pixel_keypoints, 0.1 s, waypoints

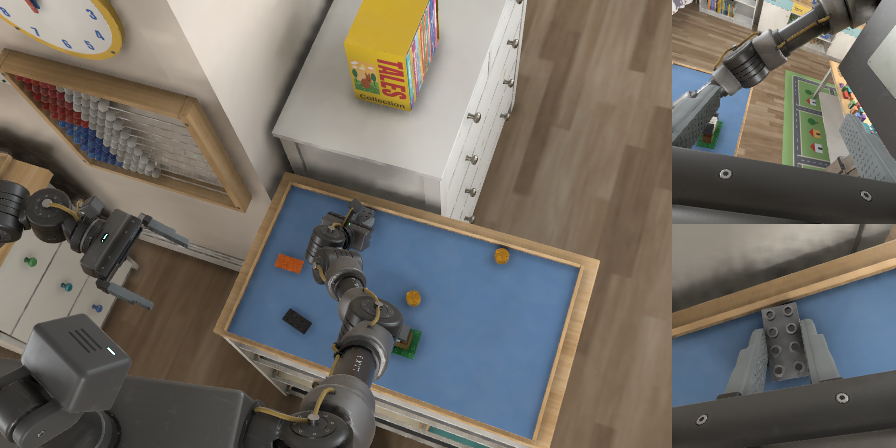R 62 -11 1752, 41 -28 87, 88 35 -30, 30. L -281 78 1217, 90 44 -3, -41 81 -42, 110. Camera 1615, -15 -41 -90

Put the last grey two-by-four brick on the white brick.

R505512494521487491529491497 L264522500308620500348521500
